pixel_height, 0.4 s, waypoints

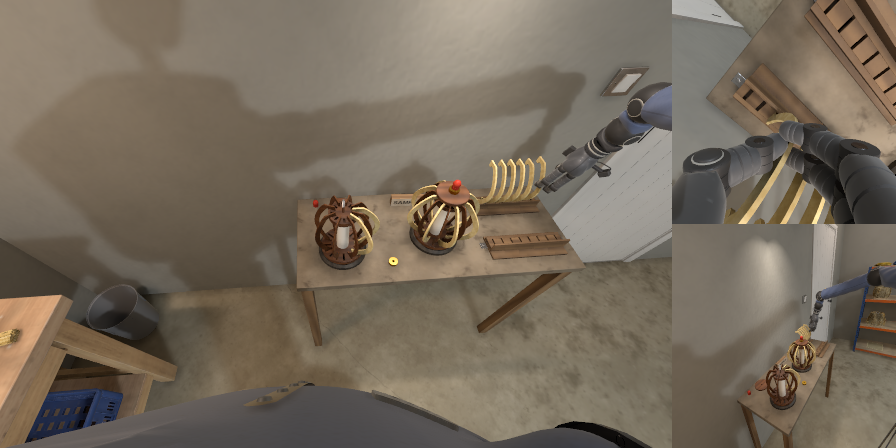R 726 703 703, -13 97 22, -70 7 -72, 0, tips 0 -8 175, 15 4 175, -15 9 178. Base. Head 8 53. Camera 870, -1 80 60, 100 1 0

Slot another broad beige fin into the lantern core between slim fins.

R550176198t500525485i500483491m500475487
